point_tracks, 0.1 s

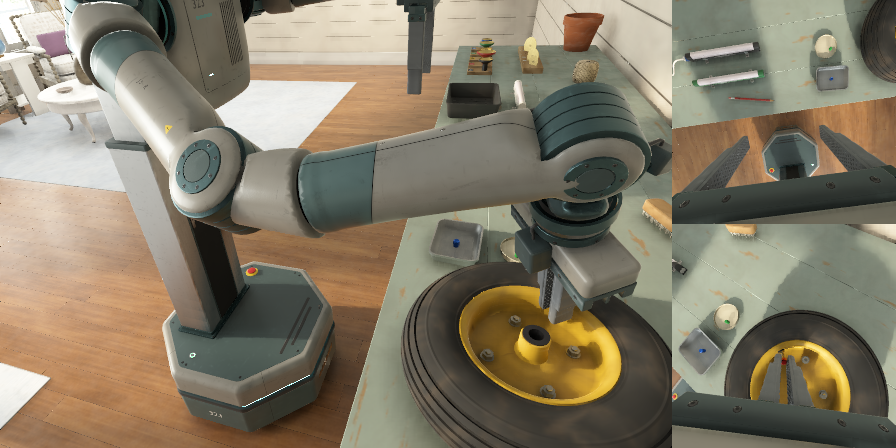R 267 100 492, 31 62 72, 20 70 -69, 10. L 160 -282 770, 7 82 57, -30 56 -77, 128. Camera 469, -7 -82 -57
0: (563.9, 248.3, 0.406)
1: (547.5, 294.9, 0.502)
2: (561.7, 315.8, 0.481)
10: (422.4, 4.2, 0.702)
11: (413.0, 86.9, 0.713)
12: (423.8, 65.1, 0.827)

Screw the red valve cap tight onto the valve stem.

0: (564.2, 249.1, 0.405)
1: (545.4, 292.3, 0.506)
2: (564.2, 320.0, 0.478)
10: (422.4, 4.2, 0.702)
11: (413.1, 86.8, 0.713)
12: (423.8, 65.2, 0.827)
